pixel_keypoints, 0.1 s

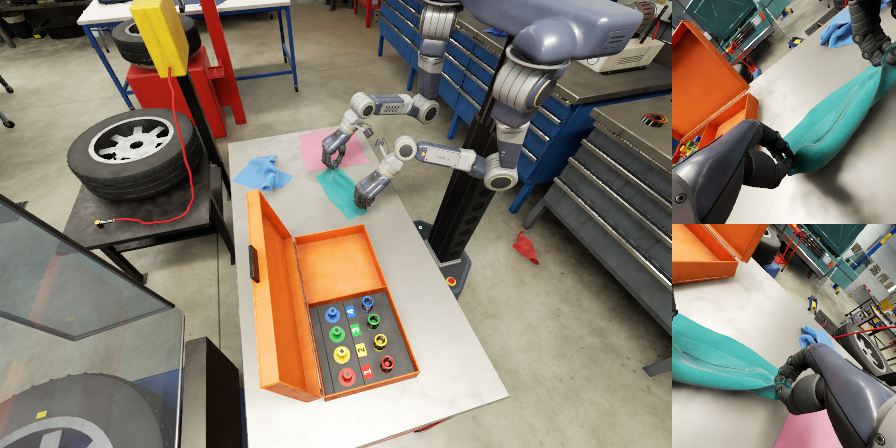R -5 -222 1153, 1 64 77, -91 32 -25, 0, tips 16 44 122, 23 57 125, 6 56 124, -10 43 56, -22 41 51. L 101 -73 1068, 0 64 77, 91 -32 27, 0, tips 17 -47 121, 23 -59 125, 6 -55 124, -11 -43 56, -22 -42 51. Base. Camera 817, -1 -63 -77

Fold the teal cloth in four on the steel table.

R496364483499404485494406485t502520491i498488495m499490495r500500500l500500501 L526423472527461475521464476t502483492i498514495m499510495r500500500l501500500 B500500500
